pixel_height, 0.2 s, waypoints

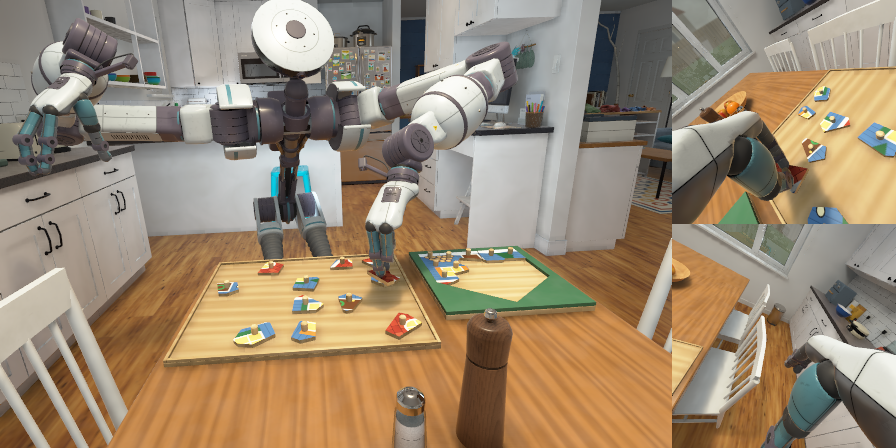R -530 95 781, 1 100 0, -29 0 -96, 119, tips 21 -14 152, 30 130 154, 6 130 155. L 84 325 722, -1 100 1, 35 -1 94, 0, tips 22 -45 153, 24 -72 154, 9 -55 79. Base. Camera 407, -1 31 95, 100 4 0

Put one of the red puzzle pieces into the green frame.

R074158313500499501500t500500500 L443259083500462499501t501492498i501509497m500500500 B500500500
